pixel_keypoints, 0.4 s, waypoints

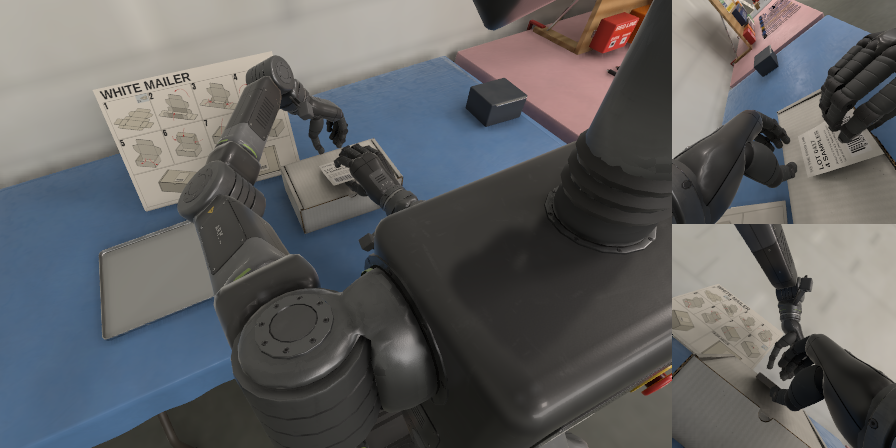R 21 -113 816, -42 -18 89, -42 -83 -37, 32, tips 16 23 125, 21 70 125, 4 71 125, -12 71 122, -27 74 109. L -15 -187 882, 8 65 75, -85 44 -30, 30, tips 15 -24 124, 21 -69 125, 4 -70 125, -13 -70 122, -27 -72 110. Base. Camera 1454, -6 -63 -77

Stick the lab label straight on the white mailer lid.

R530416520509430519499395516t499499499i500501500m500500500r500500500l500500500 L488313500483388499502375501t501499500i500500500m500500500r500500500l500500500
